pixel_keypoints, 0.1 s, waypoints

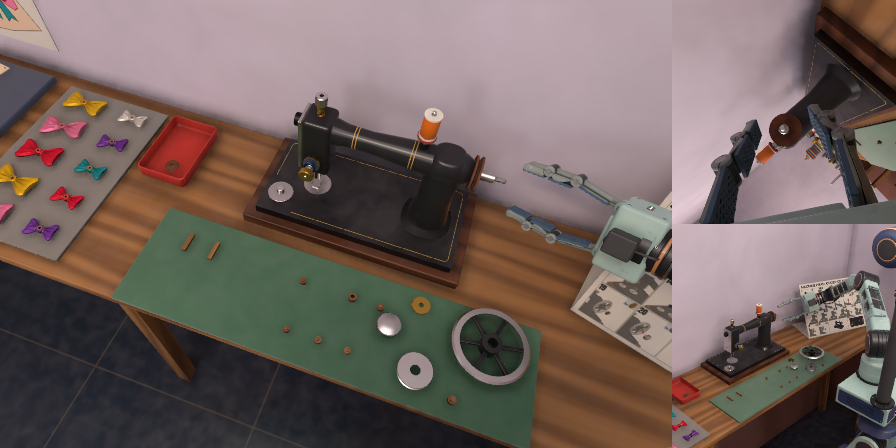R 299 -47 722, -69 -45 57, -17 87 47, 64. Base. Camera 750, 6 -54 -84

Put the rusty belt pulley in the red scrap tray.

R742491511678397509656475509 B500500500
